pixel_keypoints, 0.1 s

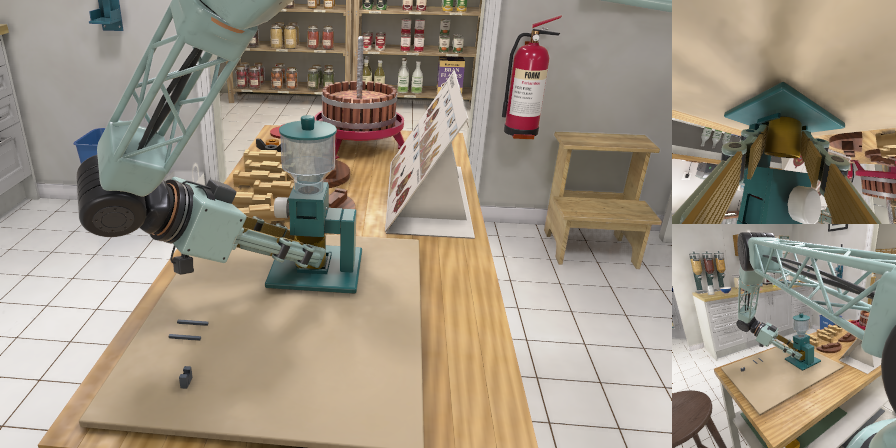R -60 40 1040, 71 23 66, -56 -38 74, 53. Camera 569, 1 -89 -45

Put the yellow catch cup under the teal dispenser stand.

R407510500477550495451519505
